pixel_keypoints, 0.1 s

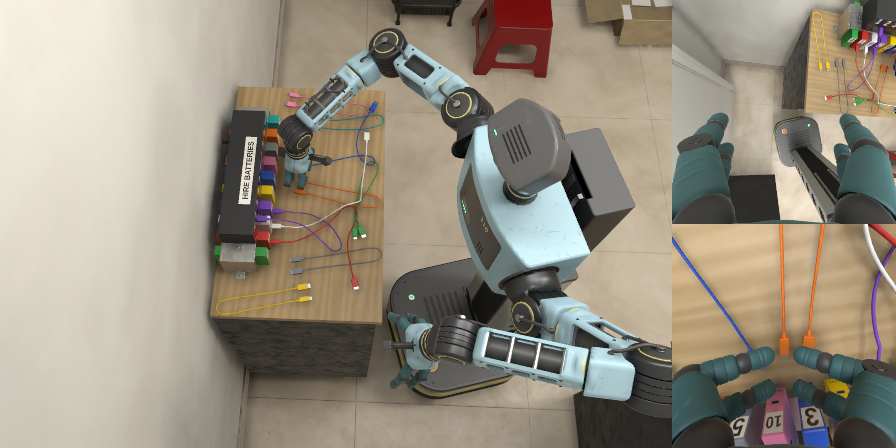R -99 -137 1797, 1 40 92, -24 89 -38, 15, tips 19 -15 109, 19 16 109, -19 16 109, -19 -16 109. L 132 251 1287, -32 25 92, -1 -97 25, 112, tips 19 66 131, 19 -66 131, -19 -66 131, -19 66 131. Base. Camera 2435, -1 -40 -92

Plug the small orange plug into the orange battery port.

R469404517473426516469445515t500500500i500501500m500500500r500500500 L592679500 B500500500
